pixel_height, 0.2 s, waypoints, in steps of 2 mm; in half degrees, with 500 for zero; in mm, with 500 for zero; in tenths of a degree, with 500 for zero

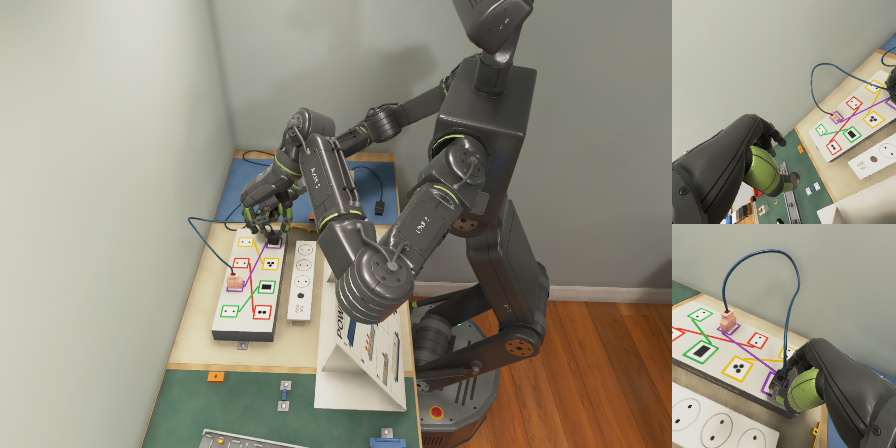R -158 891 880, -2 94 -34, -100 -1 1, 9, tips 20 33 123, 15 67 125, 7 45 63, -10 43 56, -22 42 51. L -126 644 655, 8 97 -22, 100 -9 -3, 29, tips 15 -16 124, 15 -77 125, 6 -44 74, -9 -40 66, -21 -39 59. Base. Camera 1768, 0 70 72, 100 -1 0

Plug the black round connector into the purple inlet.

R275237429501501498491t499533484i507465485m500499500r500500500l500500500 L268226562500500500500t500500500i500500500m500500500r500500501l500500500 B500500499
